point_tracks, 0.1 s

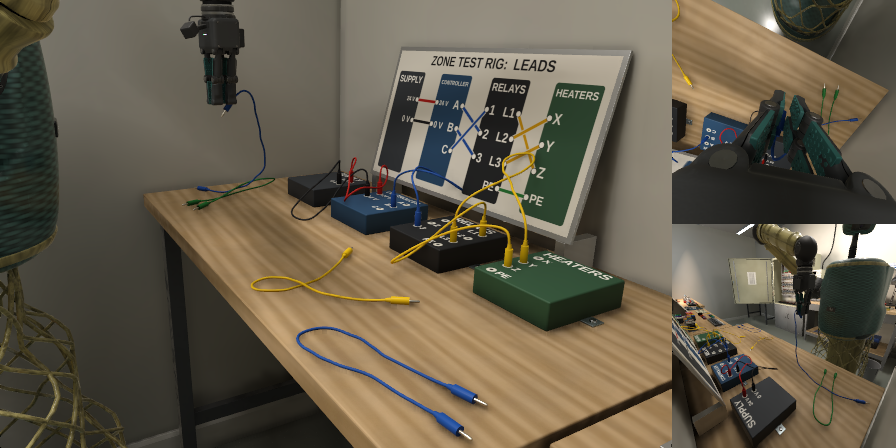R -232 -261 1169, -1 95 30, -58 -25 78, 11. Base. Camera 1230, 0 -95 -30
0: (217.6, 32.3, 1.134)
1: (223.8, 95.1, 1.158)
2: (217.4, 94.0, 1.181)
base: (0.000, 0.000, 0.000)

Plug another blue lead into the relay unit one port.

0: (224.4, 36.2, 1.078)
1: (235.9, 101.4, 1.111)
2: (228.6, 100.5, 1.129)
